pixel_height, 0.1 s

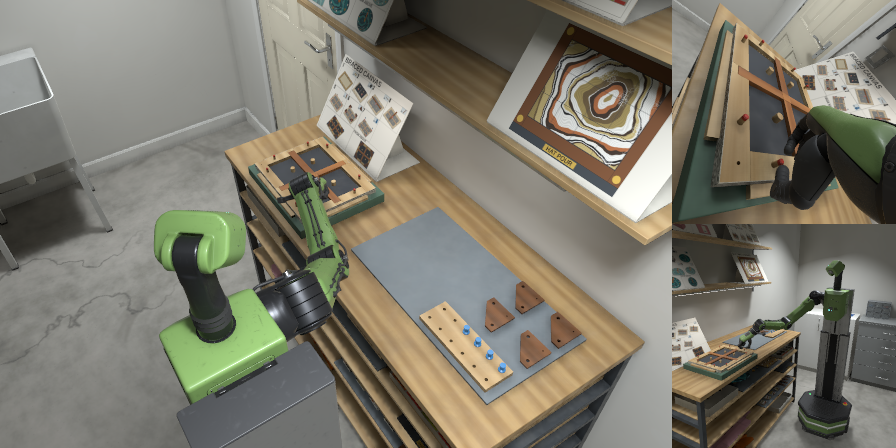R -120 1226 1351, 23 97 8, 1 -8 100, 9, tips 18 30 106, 18 64 108, 6 43 74, -10 40 66. Base. Camera 1294, -4 70 72, 100 6 0

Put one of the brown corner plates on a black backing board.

R319203074500500500501t500500500i500501500m500500500r500500499 B500500500
